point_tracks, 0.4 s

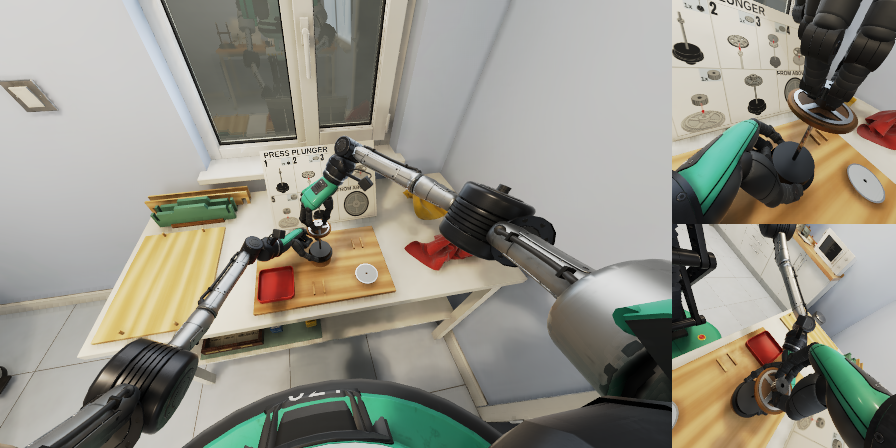R -50 -3 650, -1 66 75, -87 36 -33, 17, tips 15 31 124, 24 62 126, 6 63 125, -10 42 57, -22 42 51. L -64 85 749, 76 50 43, -10 74 -67, 40, tips 16 -9 124, 16 -84 125, 6 -45 63, -10 -43 56, -22 -42 51. Base. Head -9 47. Camera 1436, 0 -67 -74
0: (315.2, 189.8, 0.560)
1: (323.3, 219.6, 0.656)
2: (312.0, 224.1, 0.644)
3: (0.015, 0.031, 0.124)
4: (0.024, 0.062, 0.126)
5: (0.006, 0.063, 0.125)
6: (-0.010, 0.042, 0.057)
7: (-0.022, 0.042, 0.051)
10: (285.5, 231.1, 0.697)
11: (314.5, 255.9, 0.728)
12: (317.4, 241.2, 0.769)
13: (0.016, -0.009, 0.124)
14: (0.016, -0.084, 0.125)
15: (0.006, -0.045, 0.063)
16: (-0.010, -0.043, 0.056)
17: (-0.022, -0.042, 0.051)
base: (0.000, 0.000, 0.000)
head: (-0.151, 0.815)

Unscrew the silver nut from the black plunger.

0: (315.4, 189.4, 0.561)
1: (320.9, 219.9, 0.655)
2: (314.9, 223.4, 0.646)
3: (0.015, 0.044, 0.120)
4: (0.022, 0.052, 0.122)
5: (0.006, 0.057, 0.123)
6: (-0.010, 0.043, 0.055)
7: (-0.021, 0.041, 0.052)
10: (286.0, 232.5, 0.700)
11: (315.1, 255.3, 0.737)
12: (317.3, 244.4, 0.767)
13: (0.014, -0.042, 0.118)
14: (0.018, -0.052, 0.119)
15: (0.006, -0.044, 0.063)
